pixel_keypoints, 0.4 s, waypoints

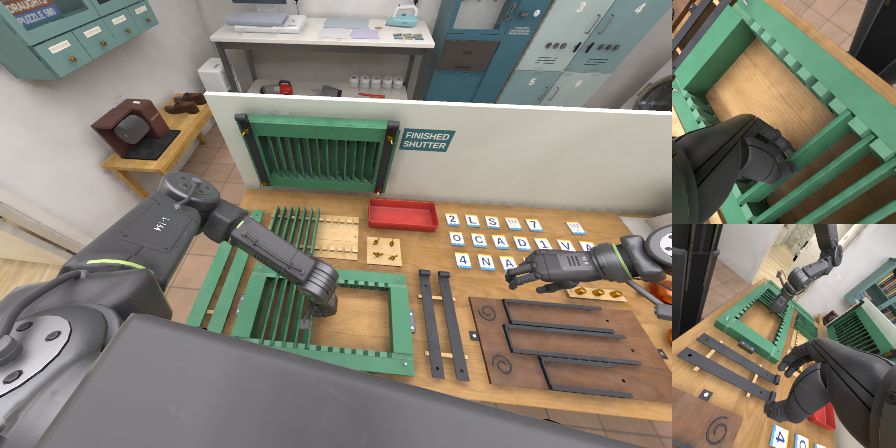R 398 130 467, 0 57 82, -97 -21 15, 40, tips 13 13 104, 20 66 105, 5 66 105, -8 34 56, -18 33 50. L -63 241 626, -59 41 69, -80 -38 -45, 3, tips 12 -32 105, 20 -47 105, 5 -47 105, -8 -36 47, -19 -35 43. Base. Camera 689, 0 -57 -82

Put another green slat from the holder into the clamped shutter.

R739554500707598499672585501t500500500i500500500m500500500r500500500l500500500 L501617506473627509478628502t502487495i498506497m500505498r500501501l500500500 B500500500
